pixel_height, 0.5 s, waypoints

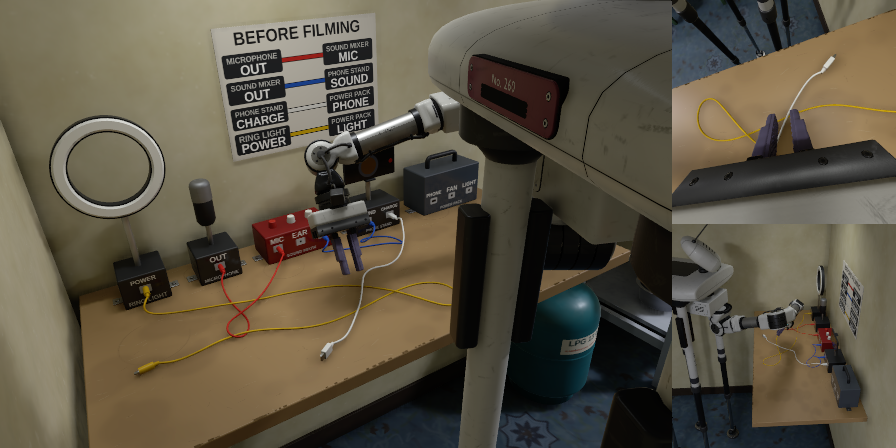R -2 483 795, 21 86 -47, -92 1 -40, 19. Base. Camera 583, -3 44 90, 100 7 0

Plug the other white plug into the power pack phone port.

R336298083501583500500 B500500500
